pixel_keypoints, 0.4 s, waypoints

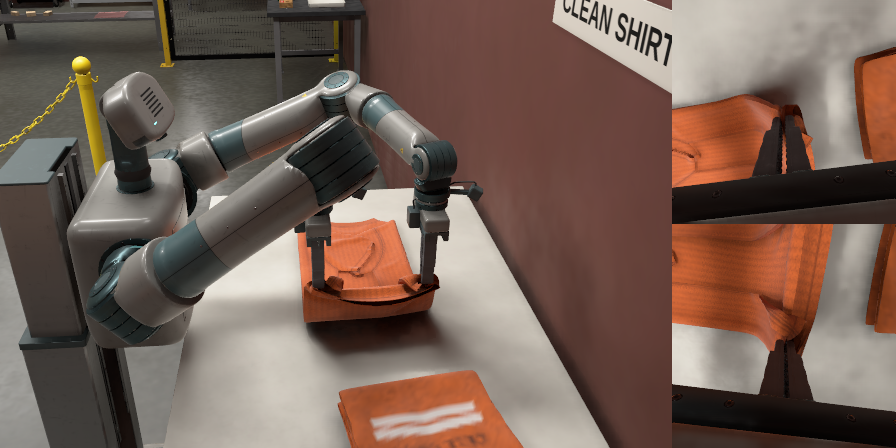R -36 116 1381, 1 88 48, 8 48 -87, 3. L 188 107 1397, 1 88 48, 8 48 -87, 6. Base. Camera 1733, -1 -88 -48

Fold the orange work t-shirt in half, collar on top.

R479483504480556501481562505 L591476503589558502587546505 B500500500
